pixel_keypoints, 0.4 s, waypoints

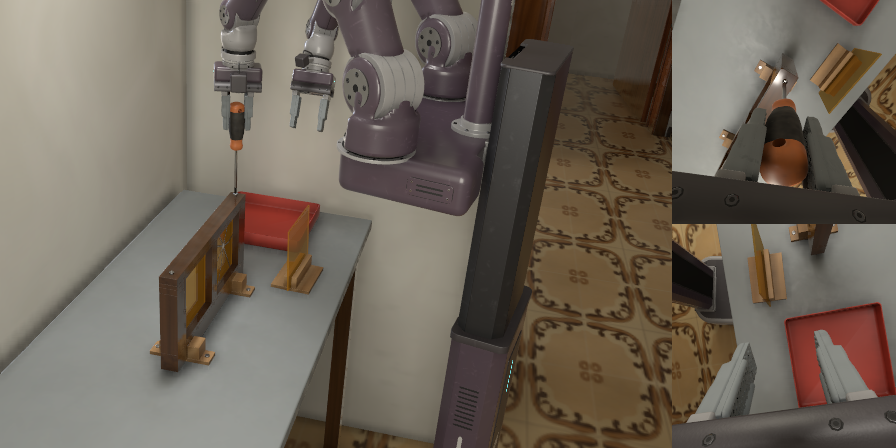R -68 -232 1864, -16 99 2, -98 -16 15, 54. L -206 -210 1654, -8 89 44, 99 0 17, 33. Base. Camera 928, 8 -89 -44

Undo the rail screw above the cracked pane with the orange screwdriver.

R478275500 L403261500404348494399344506 B500500500
